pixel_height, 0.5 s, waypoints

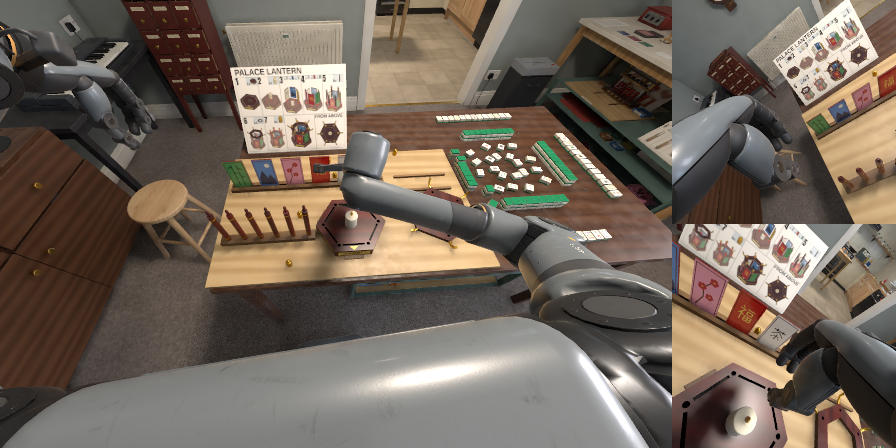R 43 464 426, 0 100 2, 6 -2 100, 31, tips 17 23 124, 26 70 124, 6 71 124, -13 40 66. L -343 240 335, 0 100 0, 14 0 -99, 24, tips 17 -27 124, 25 -67 124, 6 -67 124, -13 -40 67. Base. Head -8 58. Camera 646, 0 84 54, 100 0 0

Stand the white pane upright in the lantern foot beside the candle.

R346145185500485500491t500504500i500496501m500496501r500500500 L134132406500500500501t500499499i500500500m500500500r500500499 B500500500
